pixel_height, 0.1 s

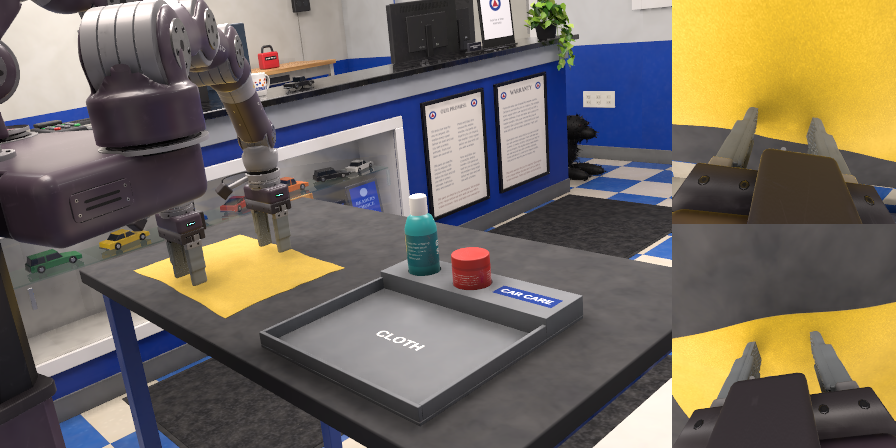R -181 426 1331, 0 100 0, 64 0 -77, 60. L -332 429 1206, 1 100 1, 64 0 -77, 60. Base. Camera 451, -4 29 96, 99 12 0

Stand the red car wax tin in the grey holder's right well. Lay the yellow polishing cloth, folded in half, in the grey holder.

R274242023 L189274021 B500500500
